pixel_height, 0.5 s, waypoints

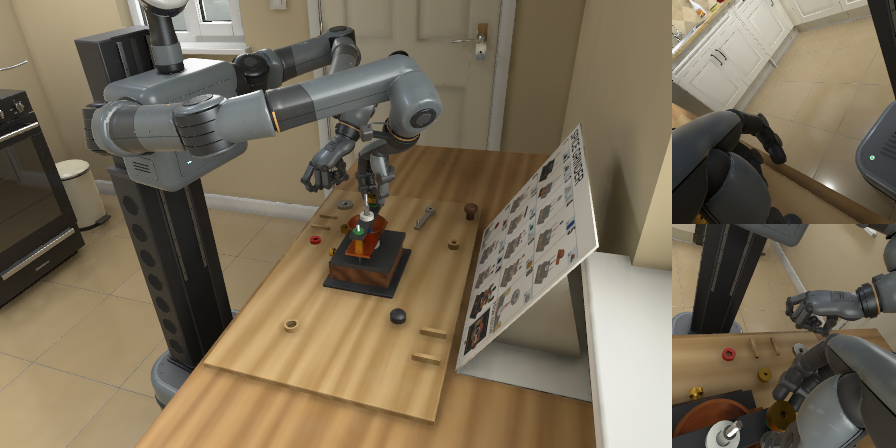R 45 455 851, -5 99 -12, -40 9 91, 29, tips 17 25 123, 26 70 124, 6 70 125, -13 40 67. L -58 559 1092, 0 100 1, 78 -1 63, 30, tips 17 -15 108, 27 -78 109, 6 -44 74, -13 -40 66. Base. Camera 610, -3 52 85, 100 7 0

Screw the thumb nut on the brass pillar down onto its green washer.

R373194154496565492477t500508499i500493500m500494499r500500498 L327188051500500500501t500501500i500500500m500500500r500500500 B500500500
